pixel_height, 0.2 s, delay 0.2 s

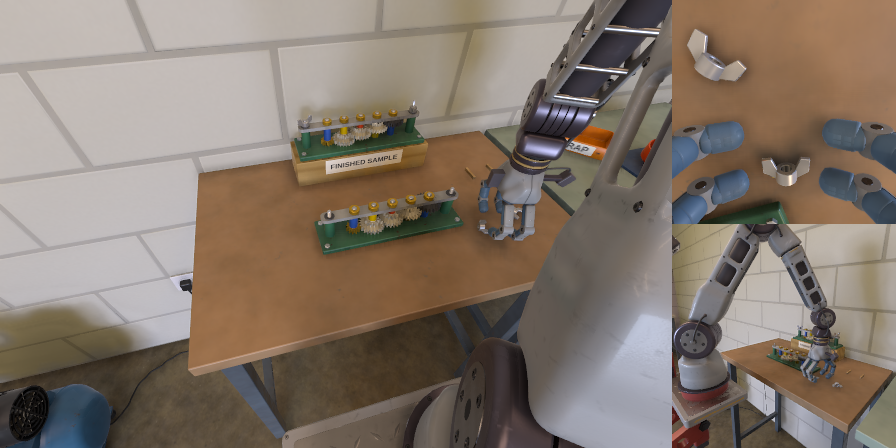R 331 479 441, 1 100 0, -4 0 -100, 49, tips 18 -32 131, 18 32 131, -18 32 130, -18 -32 130. Base. Head -15 48. Camera 497, 0 74 68, 100 0 0

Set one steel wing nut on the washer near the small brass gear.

R492228000501500501500t500500500i500500500m500500500r500500500 B500500500
